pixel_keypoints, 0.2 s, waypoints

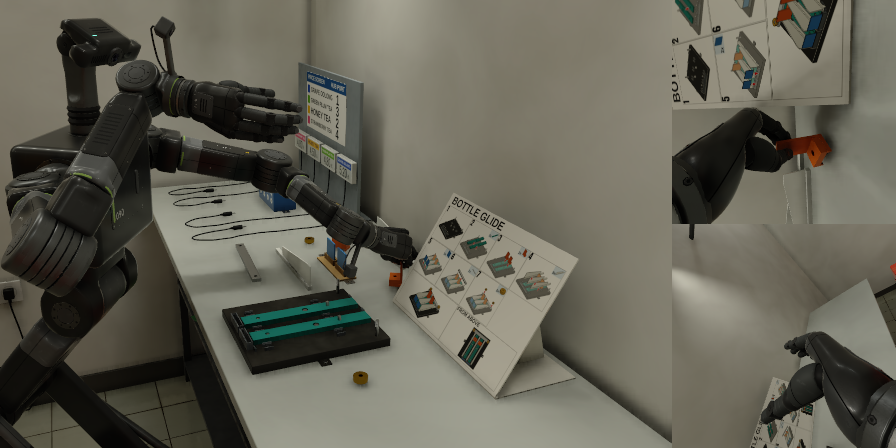R -88 -193 1016, 89 -3 45, 42 40 -81, 96, tips 15 -12 123, 21 106 124, 4 106 125, -13 107 122, -28 104 102. L 165 95 1622, 23 38 90, -97 -3 26, 0, tips 15 -42 124, 24 -56 125, 6 -55 125, -10 -40 61, -21 -40 55. Base. Camera 721, 2 -94 -35

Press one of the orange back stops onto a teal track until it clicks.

R370312500432305500457332500 L557530500559554501569555499t506460474i495522489m498521487r500500497l500499498 B500500500
